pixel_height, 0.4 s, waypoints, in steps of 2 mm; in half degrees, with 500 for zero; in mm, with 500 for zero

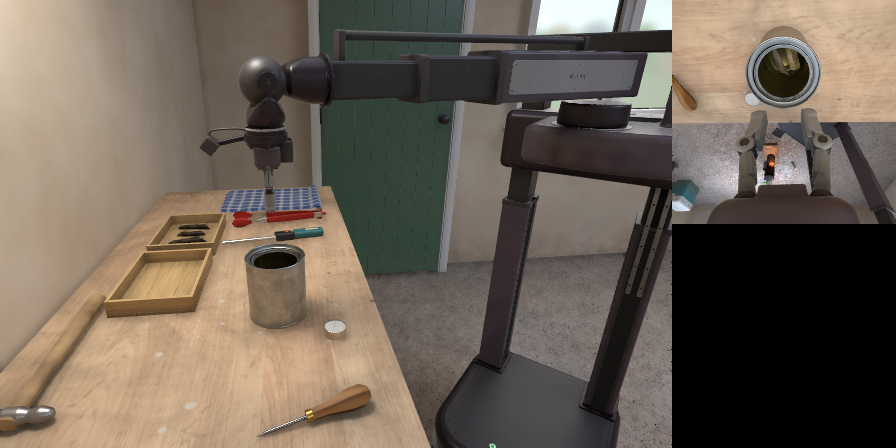R -114 220 663, 0 100 0, -16 0 99, 31. Camera 1323, 0 37 93, 100 0 0

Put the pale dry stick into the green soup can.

done
